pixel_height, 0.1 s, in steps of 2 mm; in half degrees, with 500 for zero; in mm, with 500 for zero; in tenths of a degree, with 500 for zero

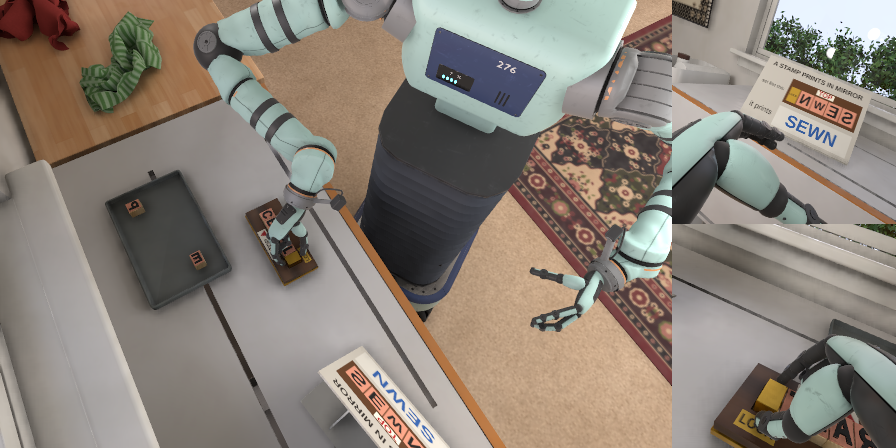R -54 857 332, 20 89 -42, -87 -4 -50, 22, tips 13 15 104, 13 62 105, 5 37 53. L 398 791 236, -92 36 14, 18 9 98, 81, tips 13 10 103, 18 -89 104, 3 -89 105. Base. Camera 1673, 4 90 43, 100 -4 0

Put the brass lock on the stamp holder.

R291255410500500500502t499499500i500499500m500500500 L535295441 B500500500
